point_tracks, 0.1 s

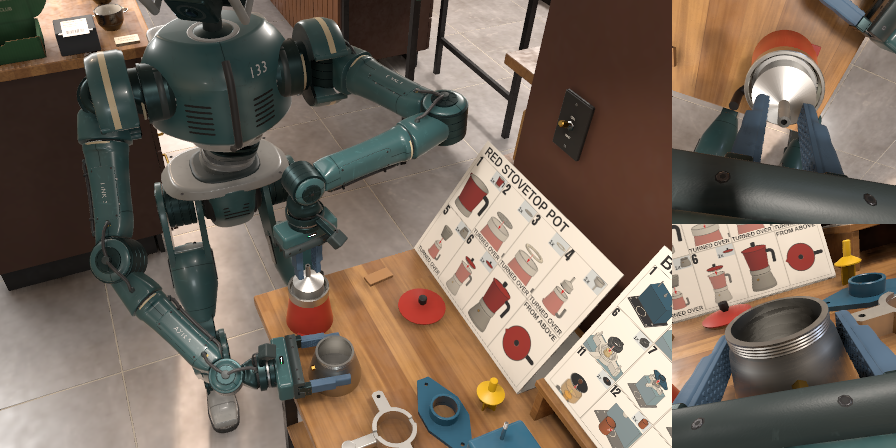R 5 251 1199, 98 -13 16, 21 66 -73, 86. L -54 86 1236, 1 75 66, -86 34 -38, 26. Base. Camera 1035, 0 -75 -67
0: (273.8, 368.2, 1.179)
1: (331.9, 335.3, 1.237)
2: (343.8, 380.9, 1.160)
10: (304.4, 221.0, 1.156)
11: (296.1, 272.3, 1.227)
12: (317.2, 263.3, 1.245)
base: (0.000, 0.000, 0.000)

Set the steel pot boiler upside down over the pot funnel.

0: (273.3, 363.5, 1.168)
1: (332.4, 332.3, 1.222)
2: (343.3, 374.1, 1.153)
10: (302.3, 210.4, 1.140)
11: (284.8, 267.2, 1.202)
12: (324.2, 250.1, 1.236)
